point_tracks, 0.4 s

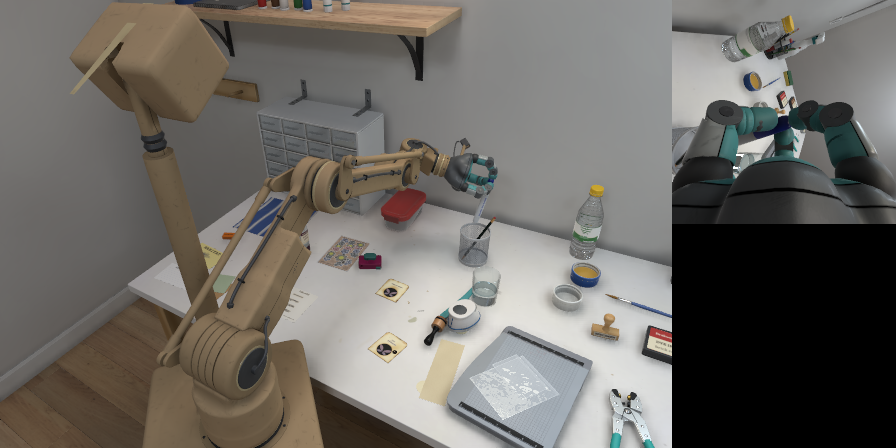R 405 -111 1302, 94 33 -13, -13 -3 -99, 14, tips 0 -19 108, 15 8 110, -15 8 110. Camera 917, -8 -82 -56
0: (445.6, 166.0, 1.318)
1: (488.8, 181.1, 1.319)
2: (491.1, 179.6, 1.285)
3: (0.000, -0.019, 0.108)
4: (0.015, 0.008, 0.110)
5: (-0.015, 0.008, 0.110)

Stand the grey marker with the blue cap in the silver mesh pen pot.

0: (447.5, 166.5, 1.321)
1: (491.5, 180.2, 1.314)
2: (492.9, 179.3, 1.294)
3: (0.000, -0.017, 0.107)
4: (0.014, 0.007, 0.109)
5: (-0.012, 0.005, 0.107)
